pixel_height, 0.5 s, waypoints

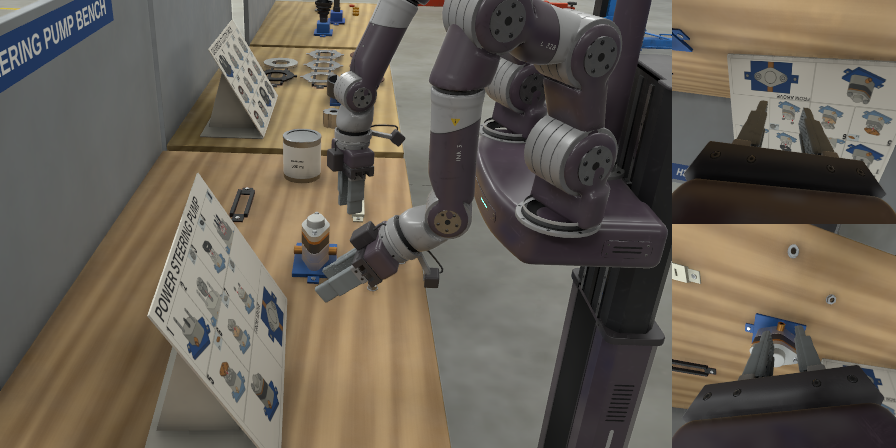R 42 592 1221, -1 100 0, 40 1 -92, 32. L 4 580 914, -75 65 15, -20 0 -98, 45. Base. Camera 729, 1 46 89, 100 -2 0

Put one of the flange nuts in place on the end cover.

R361227113500427500500 B500500500
